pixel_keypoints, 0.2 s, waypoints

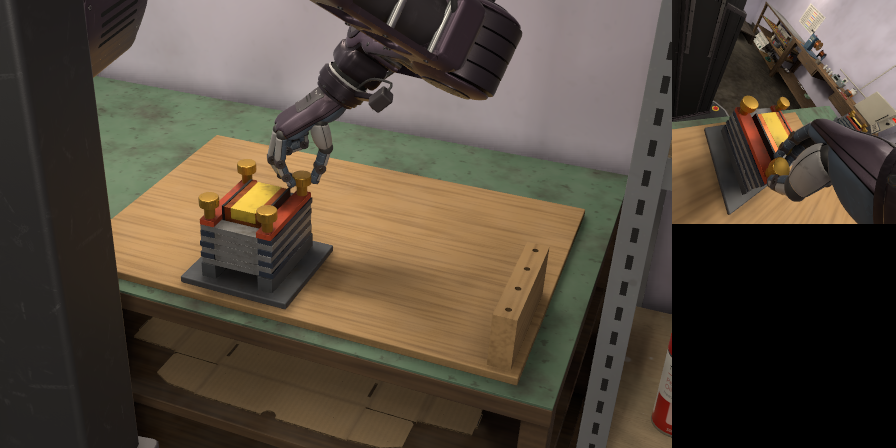R -45 -61 1216, -1 86 51, -99 5 -11, 17, tips 13 23 104, 20 53 105, 4 53 105, -8 34 48, -18 34 44. Base. Camera 700, 1 -86 -51

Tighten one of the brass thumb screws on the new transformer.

R464297500473428498456427502t503530488i498486495m500485493r500501499l500501499 B500500500
